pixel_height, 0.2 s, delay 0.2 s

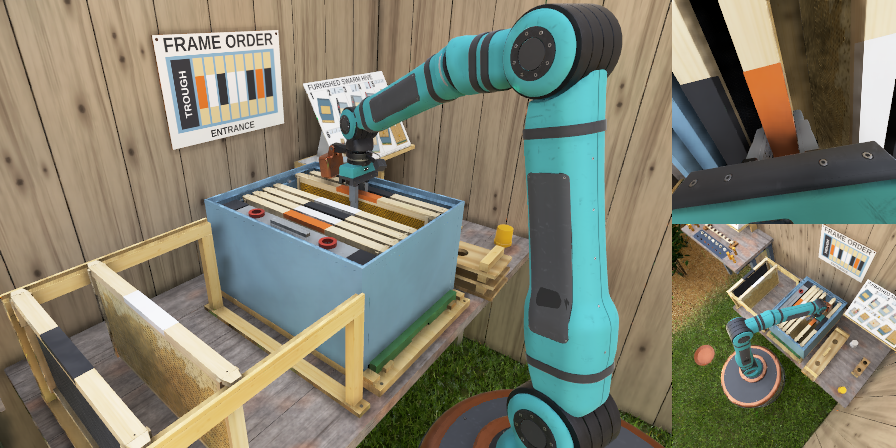R 57 468 1081, 0 100 -3, -66 -3 -75, 27. Base. Camera 716, -1 44 90, 100 1 0

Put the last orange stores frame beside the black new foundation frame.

R358205244502500498515 B500500500
